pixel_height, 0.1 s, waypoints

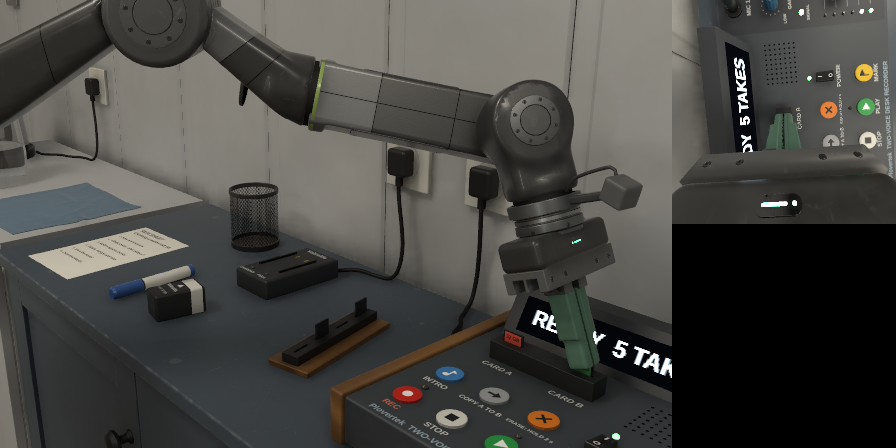R 232 342 663, 25 93 -29, -76 0 -65, 1. Camera 436, 0 31 95, 100 0 0

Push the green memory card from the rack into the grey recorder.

R581353093500502500519
